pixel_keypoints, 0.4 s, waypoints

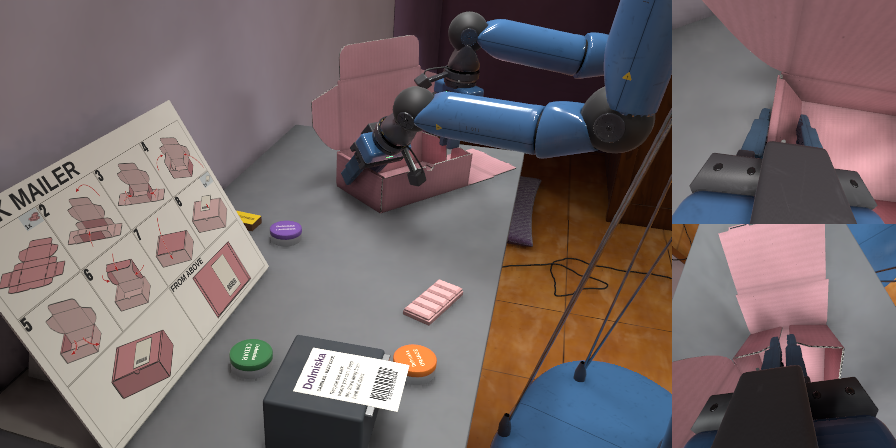R 236 -173 1380, -7 86 50, 58 45 -69, 10. L 44 -99 1300, -40 42 81, 83 -22 52, 40. Base. Camera 575, 1 -88 -47

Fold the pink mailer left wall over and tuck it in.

R621297503608377501616383504 L546384500528427497507435501 B500500500
